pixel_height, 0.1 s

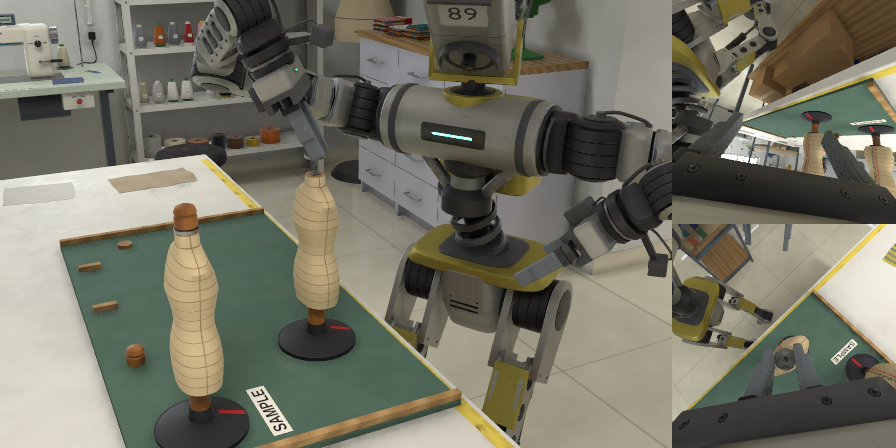R -27 293 1009, 45 89 -5, -11 1 -99, 26. L 292 455 977, -62 67 41, -56 -1 -83, 105. Base. Camera 613, 0 38 93, 100 0 0

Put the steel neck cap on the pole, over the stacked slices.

R315147318500500500490 B500500500
